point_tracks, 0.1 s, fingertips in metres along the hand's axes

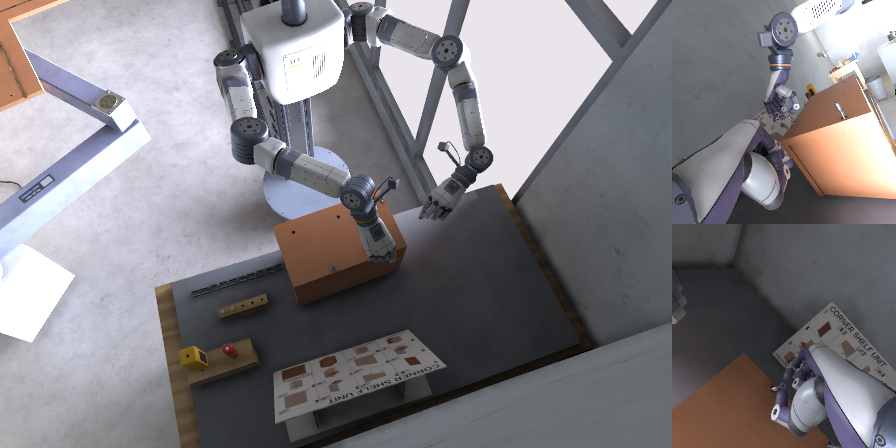R 121 74 1261, -1 41 91, 55 76 -33, 8, tips 17 31 106, 18 63 108, 7 43 73, -10 41 65, -22 39 59. L 254 -23 1329, -43 68 60, 53 -35 77, 0, tips 21 -44 80, 18 -48 125, 6 -44 74, -10 -40 66, -23 -38 59. Base. Camera 1412, 0 -43 -90
0: (383.3, 232.8, 1.152)
1: (375.9, 245.7, 1.266)
2: (381.7, 253.5, 1.257)
3 thumb: (0.017, 0.031, 0.106)
4 index: (0.018, 0.063, 0.108)
5 middle: (0.007, 0.043, 0.073)
6 ring: (-0.010, 0.041, 0.065)
7 little: (-0.022, 0.039, 0.059)
10: (445.7, 185.1, 1.258)
11: (423.3, 213.8, 1.337)
12: (420.7, 216.1, 1.322)
13 thumb: (0.021, -0.044, 0.080)
14 index: (0.018, -0.048, 0.125)
15 middle: (0.006, -0.044, 0.074)
16 ring: (-0.010, -0.040, 0.066)
17 little: (-0.023, -0.038, 0.059)
base: (0.000, 0.000, 0.000)

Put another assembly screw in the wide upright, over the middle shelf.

0: (384.1, 229.7, 1.135)
1: (376.4, 243.0, 1.249)
2: (382.4, 251.0, 1.240)
4 index: (0.017, 0.064, 0.108)
5 middle: (0.007, 0.043, 0.074)
6 ring: (-0.010, 0.040, 0.066)
10: (445.8, 185.1, 1.258)
11: (423.4, 213.9, 1.337)
12: (420.8, 216.1, 1.322)
13 thumb: (0.021, -0.045, 0.080)
14 index: (0.017, -0.048, 0.124)
16 ring: (-0.010, -0.041, 0.067)
17 little: (-0.022, -0.039, 0.060)
